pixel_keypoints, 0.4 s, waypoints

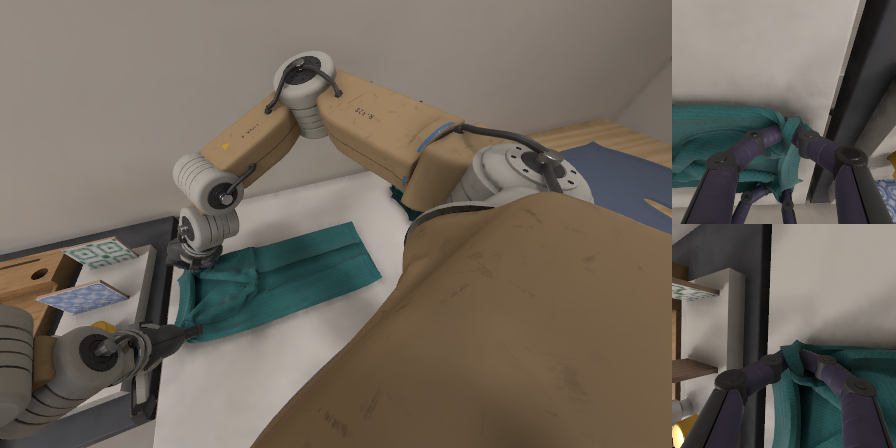R -346 97 521, -61 42 67, 78 14 61, 1, tips 0 1 145, 0 19 146. L -295 215 434, -15 30 94, -94 26 -23, 1, tips 0 9 146, 0 -8 146. Base. Head -54 49. Camera 497, 0 -65 -76

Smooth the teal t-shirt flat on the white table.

R365533503351560507359560499t500510495i500485495 L313682505348663505356659502t500489494i500516492 B505508500
